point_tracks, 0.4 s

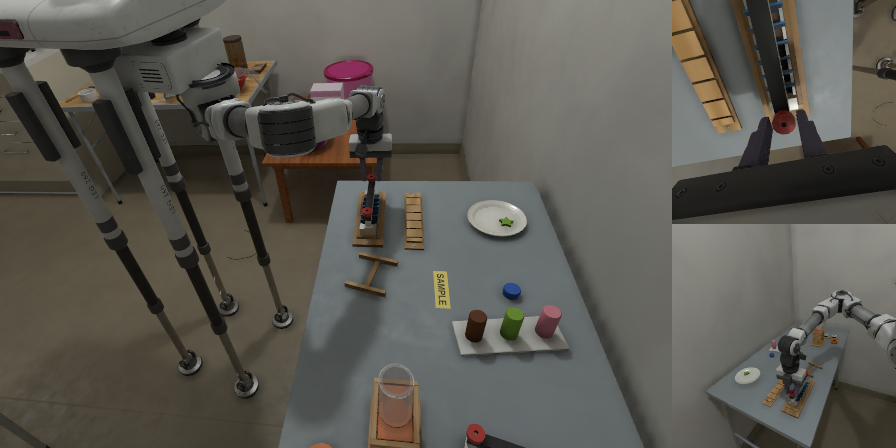R 100 -135 1130, 8 76 65, -99 -1 14, 31. Base. Camera 736, -9 -75 -65
0: (369.5, 137.0, 1.052)
1: (379.7, 175.0, 1.126)
2: (361.6, 175.1, 1.133)
base: (0.000, 0.000, 0.000)

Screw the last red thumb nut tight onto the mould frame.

0: (369.8, 136.9, 1.052)
1: (379.4, 172.3, 1.137)
2: (361.7, 177.8, 1.123)
